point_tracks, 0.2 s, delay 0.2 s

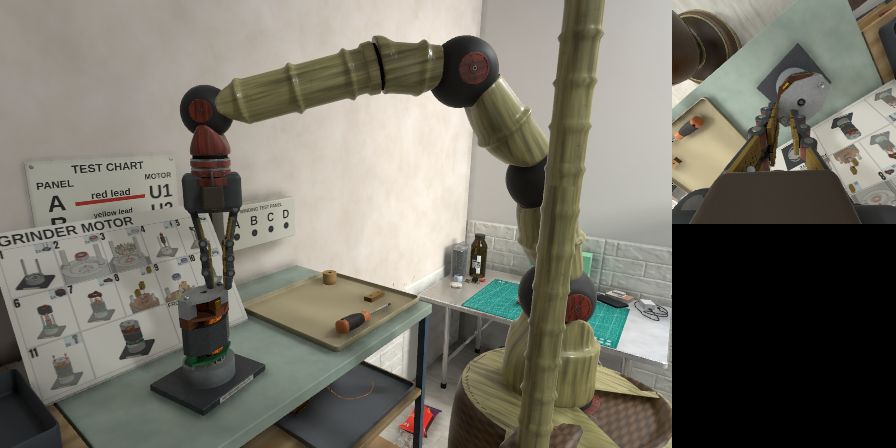R -206 91 726, 0 97 22, -96 7 -29, 16. Camera 440, 0 -97 -22
0: (212.8, 207.4, 0.699)
1: (227.9, 273.8, 0.731)
2: (206.8, 275.9, 0.721)

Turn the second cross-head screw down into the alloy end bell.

0: (216.3, 207.5, 0.703)
1: (223.9, 272.7, 0.739)
2: (217.7, 276.5, 0.720)
